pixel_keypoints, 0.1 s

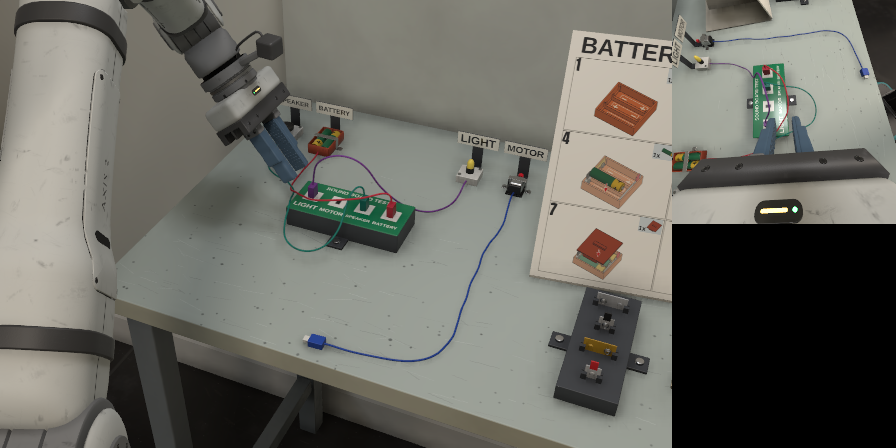R -57 -75 1075, 55 79 27, -41 54 -73, 22. Camera 680, -1 -80 -60

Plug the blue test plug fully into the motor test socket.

R420303446465421462452444464
